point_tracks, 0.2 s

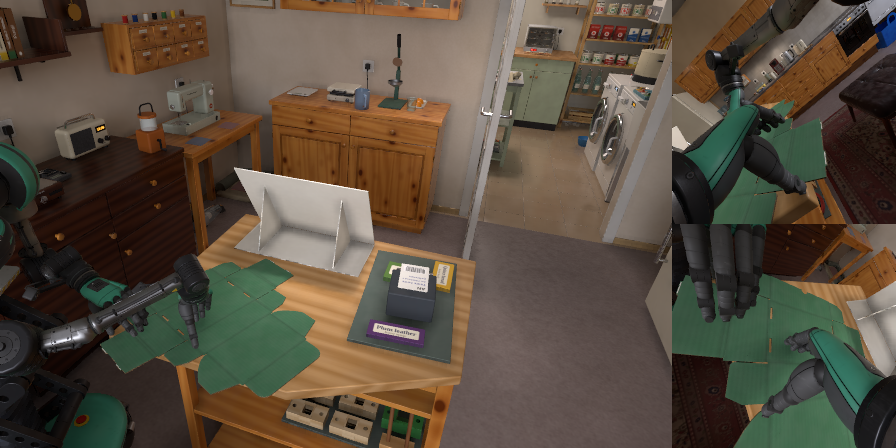R -341 252 1062, 2 94 35, -36 -32 88, 96, tips 15 -12 123, 21 106 124, 3 104 126, -13 107 122, -28 104 102. L -499 249 1043, 40 88 27, -79 18 59, 96, tips 15 13 122, 21 -100 126, 4 -100 125, -13 -98 122, -27 -95 107. Base. Camera 791, 3 -87 -49
0: (184.8, 284.0, 1.020)
1: (194.1, 342.1, 1.011)
2: (190.2, 316.4, 1.113)
3: (0.015, -0.012, 0.123)
4: (0.021, 0.106, 0.124)
5: (0.003, 0.104, 0.126)
6: (-0.013, 0.107, 0.122)
7: (-0.028, 0.104, 0.102)
10: (94.6, 286.3, 1.011)
11: (110.0, 330.3, 1.077)
12: (135.2, 328.4, 1.009)
13: (0.015, 0.013, 0.122)
14: (0.021, -0.100, 0.126)
15: (0.004, -0.100, 0.125)
16: (-0.013, -0.098, 0.122)
17: (-0.027, -0.095, 0.107)
base: (0.000, 0.000, 0.000)

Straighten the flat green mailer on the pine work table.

0: (181.2, 286.5, 1.017)
1: (190.3, 344.8, 1.008)
2: (186.7, 318.8, 1.110)
5: (0.004, 0.106, 0.125)
10: (92.9, 284.6, 1.004)
11: (107.0, 328.8, 1.070)
12: (132.3, 328.3, 1.002)
13: (0.015, 0.019, 0.121)
14: (0.021, -0.106, 0.124)
15: (0.004, -0.107, 0.125)
16: (-0.013, -0.105, 0.122)
17: (-0.028, -0.104, 0.102)
